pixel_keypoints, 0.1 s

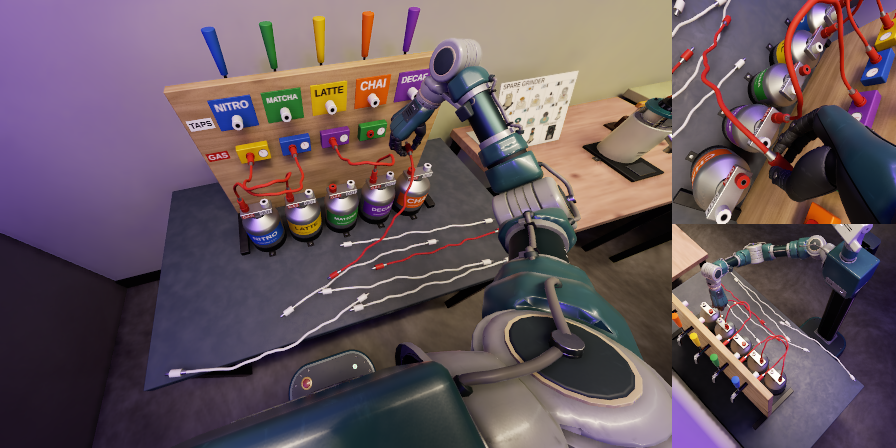R 206 -214 632, 33 29 90, -91 35 23, 11, tips 16 35 124, 22 62 125, 5 60 124, -10 43 56, -22 41 51. Base. Head -16 56. Camera 719, 0 -56 -83

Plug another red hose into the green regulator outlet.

R550341551564375537558381536t503533484i499483493m500485493r500500500l500500500 B500500500
